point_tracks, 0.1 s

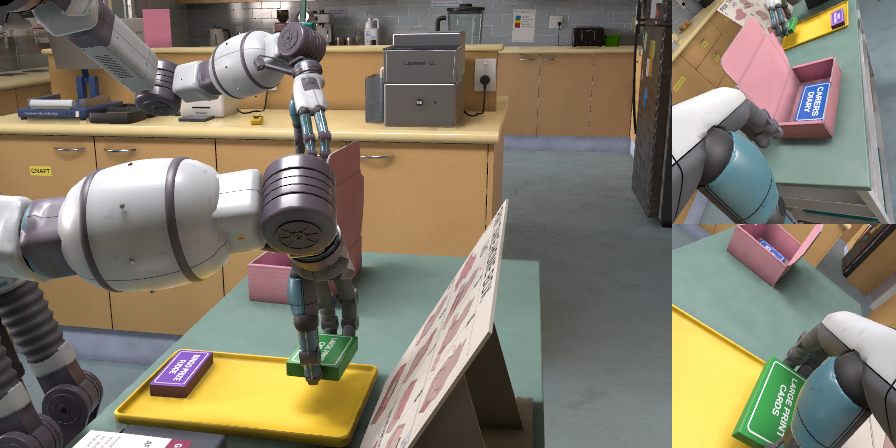R -13 159 1017, 7 96 27, 26 -28 92, 93, tips 21 0 153, 30 114 155, 5 114 155. L -59 -151 1688, 1 97 26, -29 -24 93, 119, tips 21 13 152, 30 -130 153, 5 -130 155. Base. Camera 1269, -2 -97 -26
0: (317.7, 258.4, 0.985)
1: (312.4, 366.6, 0.965)
2: (336.5, 329.3, 1.070)
3: (0.021, 0.000, 0.153)
4: (0.030, 0.114, 0.155)
5: (0.005, 0.114, 0.155)
10: (306.2, 95.4, 1.657)
11: (299.6, 147.1, 1.753)
12: (316.1, 157.5, 1.624)
13: (0.021, 0.013, 0.152)
14: (0.030, -0.130, 0.153)
15: (0.005, -0.130, 0.155)
base: (0.000, 0.000, 0.000)

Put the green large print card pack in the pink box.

0: (315.8, 249.9, 0.986)
1: (312.3, 355.2, 0.973)
2: (333.3, 323.6, 1.063)
3: (0.022, 0.013, 0.154)
4: (0.030, 0.105, 0.156)
5: (0.005, 0.111, 0.154)
10: (306.0, 95.6, 1.658)
11: (299.4, 147.3, 1.753)
12: (315.9, 157.6, 1.624)
13: (0.021, 0.013, 0.153)
14: (0.030, -0.130, 0.154)
15: (0.005, -0.130, 0.154)
